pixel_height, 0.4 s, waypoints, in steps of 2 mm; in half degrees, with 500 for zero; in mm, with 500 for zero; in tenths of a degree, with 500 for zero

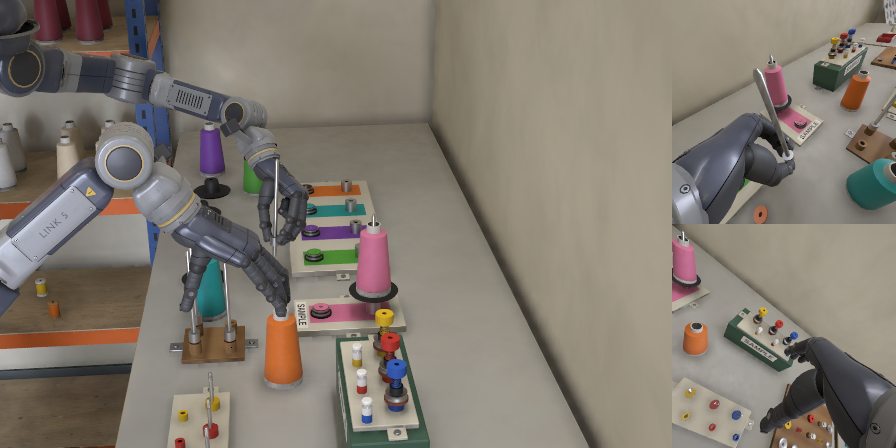R -138 607 1102, 0 100 0, 100 0 7, 96, tips 15 -12 123, 21 106 124, 4 106 125, -13 107 122, -28 104 102. L -116 747 1596, -19 87 -45, -93 -1 38, 10, tips 15 -34 124, 24 -59 125, 7 -59 126, -10 -42 56, -22 -42 51. Base. Camera 1693, -1 41 91, 100 1 0

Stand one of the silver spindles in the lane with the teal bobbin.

R232300543t500500500 L308203473503461500490t502482494i498509497m499510496r500500500l500500500 B500500500
